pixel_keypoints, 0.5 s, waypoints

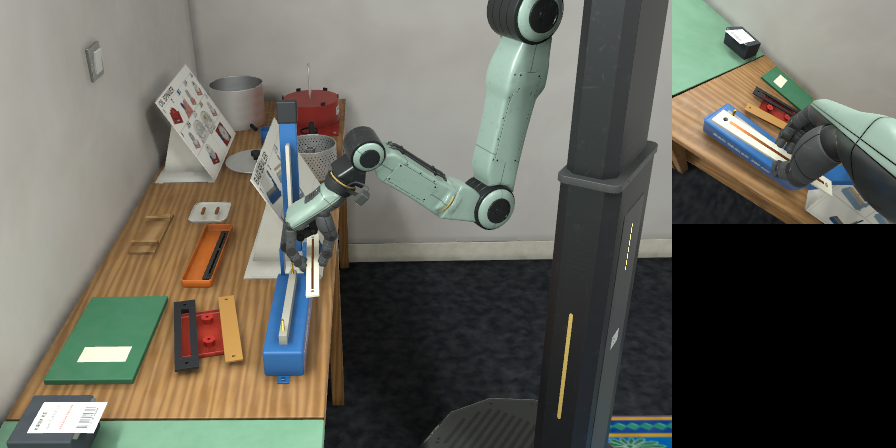R -49 74 1531, 8 88 47, -100 8 3, 20, tips 19 36 148, 31 75 150, 9 76 149, -13 51 67. Base. Camera 941, -4 -89 -46

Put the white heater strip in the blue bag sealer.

R450510508456586507445585507t502524492i498487496m499488495r500499500 B500500500
